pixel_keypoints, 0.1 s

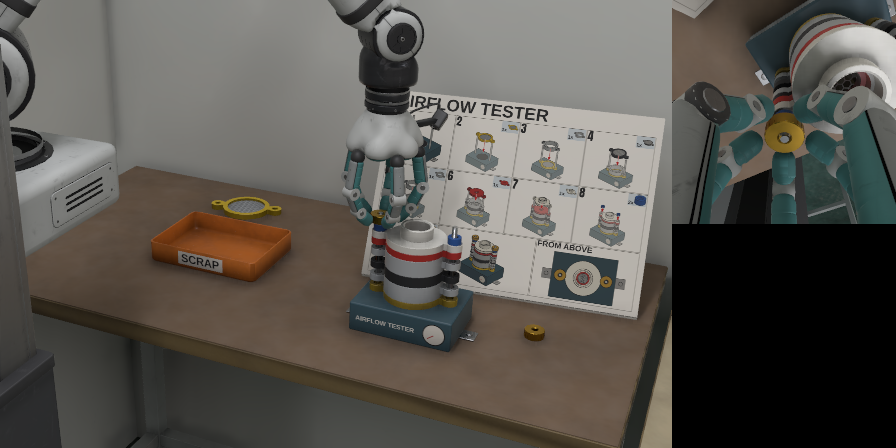R 63 -18 1340, -3 91 40, -29 38 -88, 33, tips 0 -25 146, 23 -7 147, 15 20 147, -15 20 147, -23 -8 146. Camera 690, 2 -91 -40

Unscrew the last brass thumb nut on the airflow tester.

R547357500555473494532487506t500504500i496501500m497497500r502496500l503501501
